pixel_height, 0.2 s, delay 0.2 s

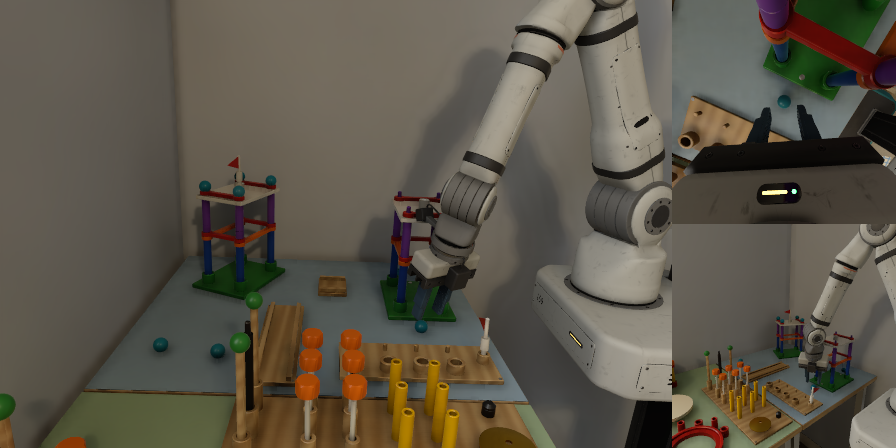R 180 390 787, -14 96 23, 86 0 51, 37. Camera 433, 1 29 96, 100 -4 0

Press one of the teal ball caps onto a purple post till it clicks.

R423319017
